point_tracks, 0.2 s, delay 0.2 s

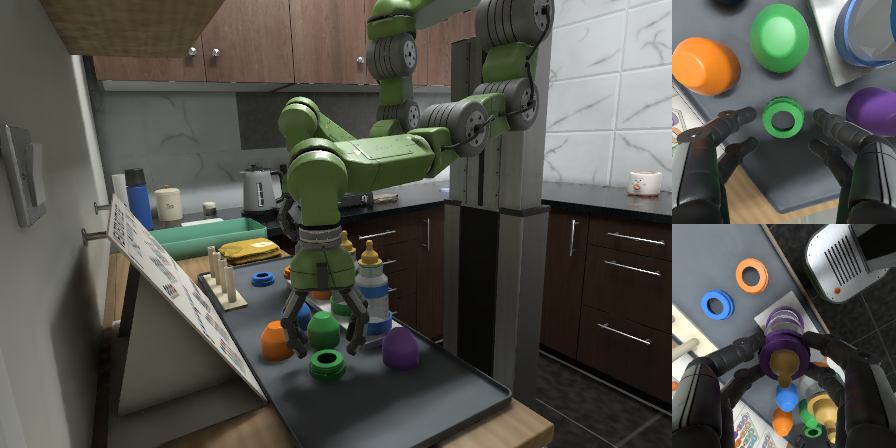R -67 21 898, 4 97 22, 100 -2 -9, 35, tips 19 -25 146, 18 26 146, -18 27 146, -18 -26 146. L -14 176 590, 5 97 22, 100 -5 2, 57, tips 18 37 146, 18 -36 146, -18 -36 147, -18 36 147. Base. Camera 354, -5 -97 -22
0: (302.4, 179.7, 0.872)
1: (293.7, 232.2, 0.901)
2: (317.6, 231.7, 0.896)
3: (0.019, -0.025, 0.146)
4: (0.018, 0.026, 0.146)
5: (-0.018, 0.027, 0.146)
6: (-0.018, -0.026, 0.146)
10: (321.4, 264.0, 0.564)
11: (351.2, 338.2, 0.591)
12: (300.2, 341.3, 0.590)
13: (0.018, 0.037, 0.146)
14: (0.018, -0.036, 0.146)
15: (-0.018, -0.036, 0.147)
16: (-0.018, 0.036, 0.147)
base: (0.000, 0.000, 0.000)

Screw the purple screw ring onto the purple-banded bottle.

0: (302.4, 182.7, 0.875)
1: (302.2, 233.1, 0.918)
2: (310.0, 236.5, 0.884)
3: (0.019, -0.005, 0.139)
4: (0.018, -0.003, 0.135)
5: (-0.018, -0.005, 0.133)
6: (-0.018, 0.004, 0.133)
10: (321.1, 264.1, 0.564)
11: (351.0, 338.3, 0.591)
12: (299.8, 341.4, 0.589)
13: (0.018, 0.038, 0.146)
